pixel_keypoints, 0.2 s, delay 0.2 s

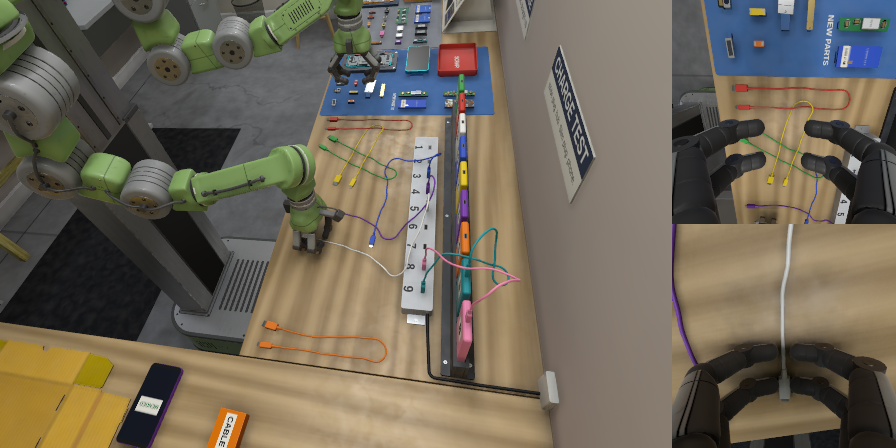R -46 41 946, 16 61 78, -34 77 -53, 10, tips 19 -13 131, 18 14 130, -18 13 130, -18 -13 130. L 57 -392 1057, 14 60 79, 97 6 -22, 36, tips 19 26 131, 18 -26 131, -18 -26 131, -18 26 131. Base. Camera 756, -14 -61 -78

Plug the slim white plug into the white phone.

R470478502482520499479530505t500505500i500493500m500501501r500499501 L515221500529285501512285499t500500500i500500500m500500500r500500500 B500500500
